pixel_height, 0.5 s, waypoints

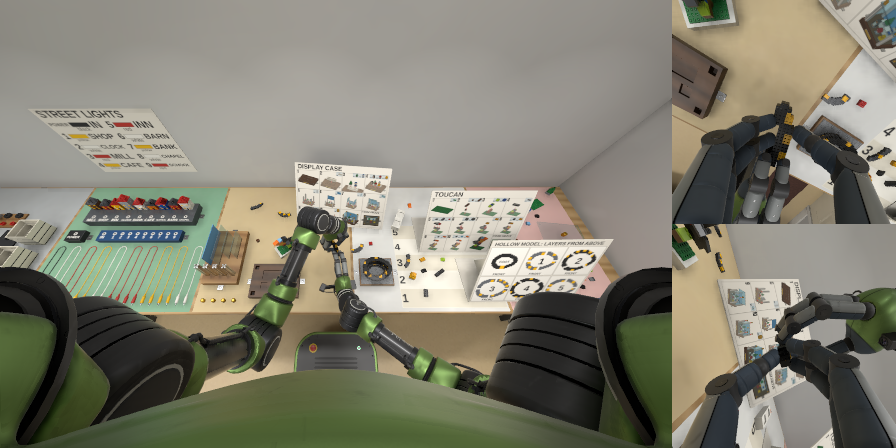R 3 788 332, -18 -2 98, 13 -99 1, 5, tips 0 -11 145, 12 11 147, -12 11 146. L -6 779 374, -2 100 -2, 89 2 46, 15, tips 0 17 146, 12 -16 147, -12 -15 147. Base. Head 0 59. Camera 960, 0 86 51, 100 0 0

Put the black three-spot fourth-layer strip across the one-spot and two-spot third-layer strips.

R336255172500500500495t500504499i500497499m500497499 L334244181500500500485t500495498i500504499m500503499 B500500500
